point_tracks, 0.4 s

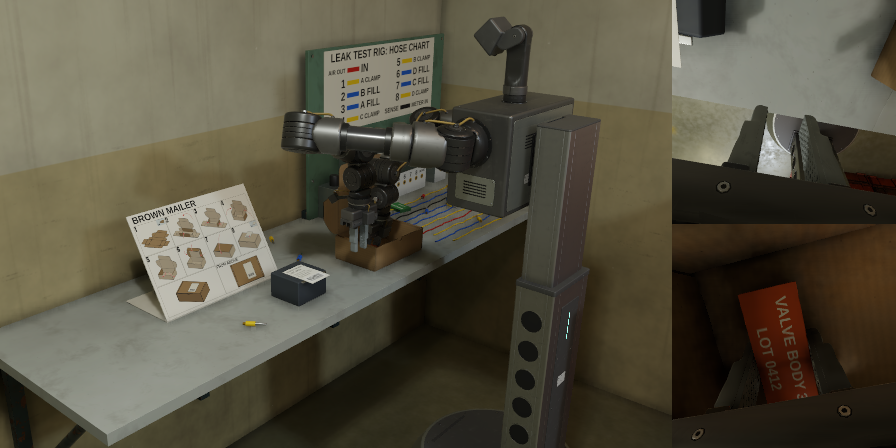R 110 89 2374, -19 86 48, 66 -25 70, 40. L 66 63 2125, 0 94 34, 67 -25 70, 30. Base. Camera 1721, 1 -94 -34
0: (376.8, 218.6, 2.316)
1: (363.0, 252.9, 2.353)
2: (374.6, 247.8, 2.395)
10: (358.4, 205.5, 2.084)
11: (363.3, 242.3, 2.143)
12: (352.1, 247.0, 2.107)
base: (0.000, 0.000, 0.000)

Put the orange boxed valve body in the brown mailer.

0: (376.8, 219.5, 2.316)
1: (361.5, 254.4, 2.348)
2: (376.0, 248.0, 2.400)
10: (358.5, 205.5, 2.084)
11: (363.4, 242.3, 2.142)
12: (352.2, 247.0, 2.107)
